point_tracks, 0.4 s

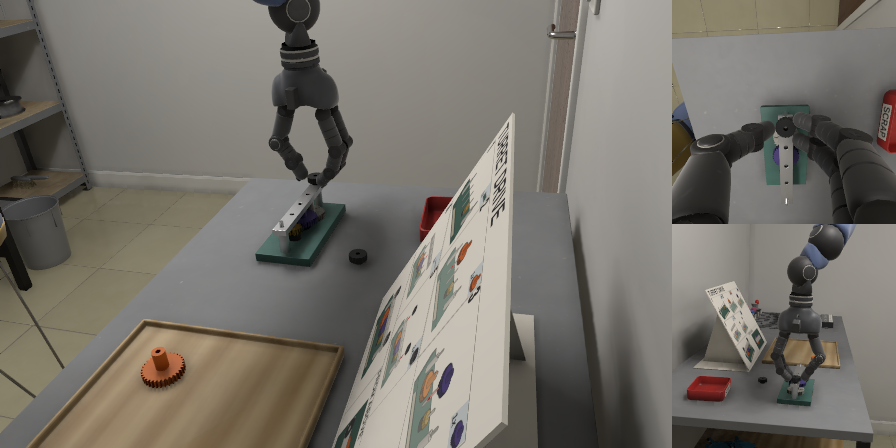R -39 -92 960, 9 88 48, 92 11 -38, 23, tips 0 -23 176, 15 21 178, -15 23 178. Base. Camera 1282, -8 -87 -48
0: (304.2, 100.2, 0.903)
1: (300.9, 168.2, 0.968)
2: (323.5, 170.1, 0.952)
3: (0.000, -0.023, 0.176)
4: (0.015, 0.021, 0.178)
5: (-0.015, 0.023, 0.178)
base: (0.000, 0.000, 0.000)

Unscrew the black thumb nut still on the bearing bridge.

0: (305.2, 99.6, 0.903)
1: (309.5, 164.2, 0.979)
2: (316.1, 173.0, 0.943)
3: (0.000, -0.024, 0.176)
4: (0.015, 0.022, 0.178)
